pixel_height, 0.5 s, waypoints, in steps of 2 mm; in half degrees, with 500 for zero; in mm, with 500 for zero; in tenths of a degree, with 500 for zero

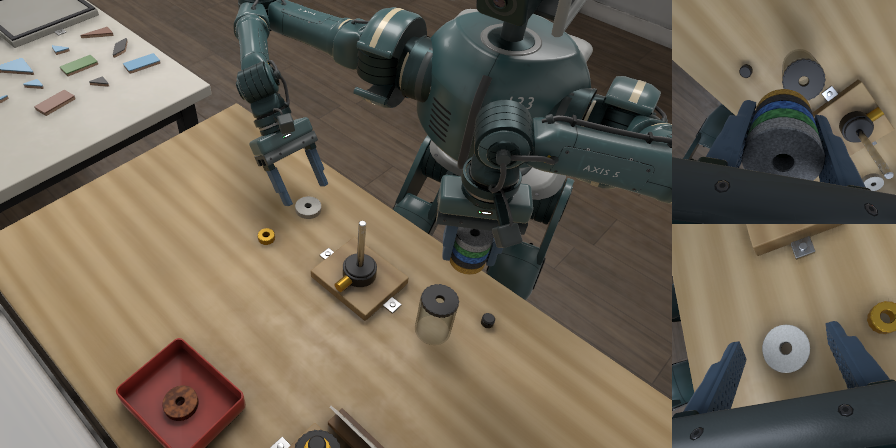R -54 767 778, 38 79 -47, -78 1 -63, 72. L 189 628 514, 0 100 0, -99 0 16, 49. Base. Camera 1639, 1 74 67, 100 -1 0

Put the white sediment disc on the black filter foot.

R306200422500500500494 L469251506500500500494 B500500500
